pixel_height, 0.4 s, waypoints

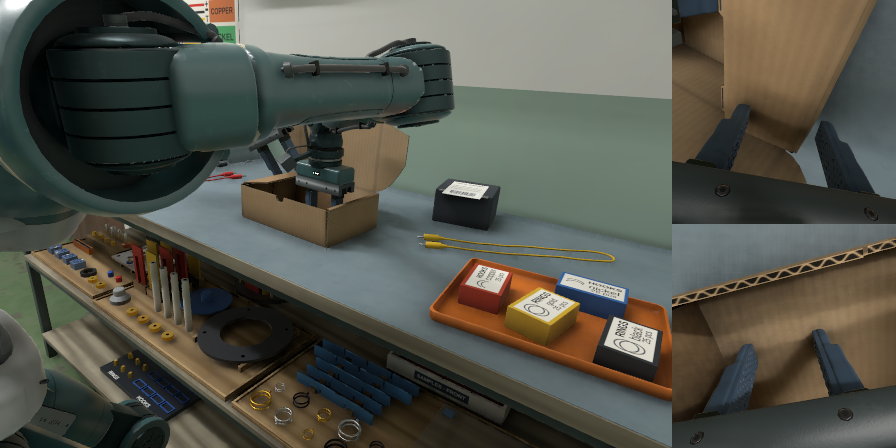R -13 292 796, 0 100 0, -76 0 65, 51. L -98 220 939, 49 87 -3, -70 41 58, 60. Base. Camera 307, 1 34 94, 100 -4 0

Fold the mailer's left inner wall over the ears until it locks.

R322229001500500501500 L289181062539496523486 B500500500
